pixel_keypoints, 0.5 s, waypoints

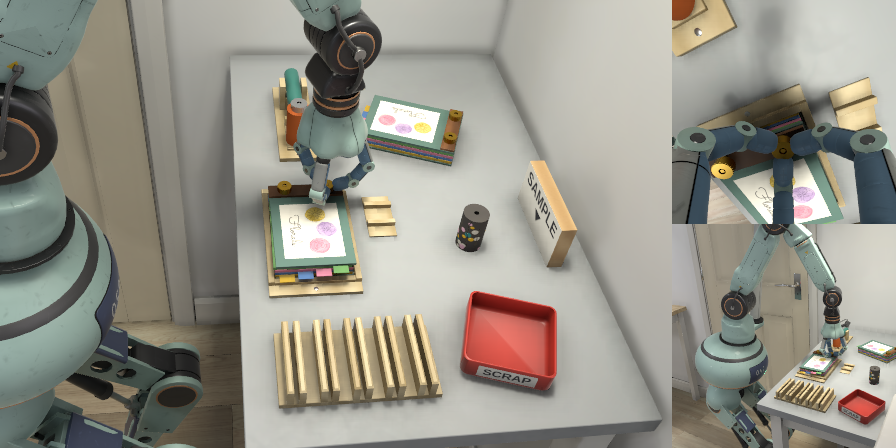R -13 -50 1055, -8 69 72, 69 55 -46, 13, tips 0 -15 132, 11 8 132, -13 7 132. Base. Camera 1558, 7 -69 -72

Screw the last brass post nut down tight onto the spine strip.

R496344498484438495493450501t500502499i498497498m504498498 B500500500
